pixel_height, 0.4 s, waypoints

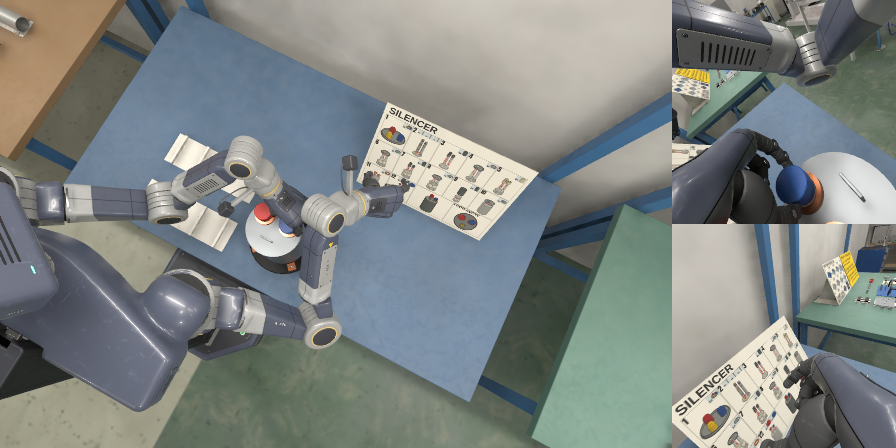R 125 924 276, 14 76 63, 98 0 -22, 44, tips 15 7 125, 15 87 126, 6 44 74, -10 40 66, -21 39 60. L -105 997 185, -4 100 -7, -80 1 60, 21, tips 13 -20 124, 24 -69 126, 7 -45 62, -10 -43 55, -22 -42 51. Base. Camera 1260, 1 98 18, 100 -1 0

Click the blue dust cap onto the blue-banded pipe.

R386178336500500500499t500500500i500500500m500500500r500500500l501500499 L288222269500500502485t508464488i496534485m500500501r500501500l500500500 B500500500
